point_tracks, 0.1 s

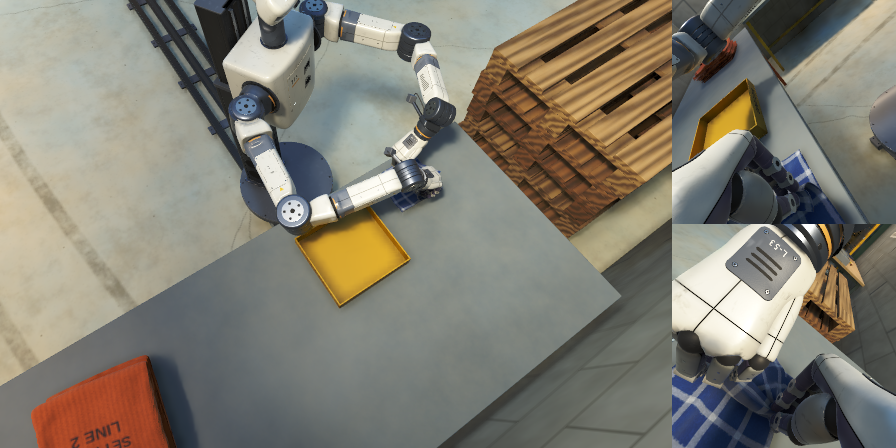R 268 -114 1305, -2 41 91, 82 -51 25, 0, tips 15 38 126, 20 51 126, 4 51 125, -12 47 122, -27 49 109. L 205 -204 1344, -1 40 92, 82 -52 23, 0, tips 15 -33 124, 22 -46 124, 4 -48 126, -12 -47 122, -27 -49 110. Base. Camera 2006, 2 -40 -91
0: (427.3, 167.3, 1.196)
1: (416.3, 188.9, 1.303)
2: (421.1, 185.8, 1.308)
3: (0.015, 0.038, 0.126)
4: (0.020, 0.051, 0.126)
5: (0.004, 0.051, 0.125)
6: (-0.012, 0.047, 0.122)
7: (-0.027, 0.049, 0.109)
10: (403.1, 139.7, 1.234)
11: (399.5, 159.5, 1.347)
12: (394.8, 162.5, 1.342)
13: (0.015, -0.033, 0.124)
14: (0.022, -0.046, 0.124)
15: (0.004, -0.048, 0.126)
16: (-0.012, -0.047, 0.122)
17: (-0.027, -0.049, 0.110)
base: (0.000, 0.000, 0.000)

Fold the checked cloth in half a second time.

0: (423.6, 171.8, 1.208)
1: (412.9, 192.8, 1.315)
2: (417.7, 189.8, 1.320)
3: (0.017, 0.060, 0.117)
4: (0.020, 0.039, 0.122)
5: (0.004, 0.045, 0.123)
10: (399.9, 144.1, 1.247)
11: (396.6, 163.4, 1.359)
12: (391.8, 166.3, 1.355)
13: (0.017, -0.052, 0.118)
14: (0.020, -0.038, 0.121)
15: (0.005, -0.042, 0.123)
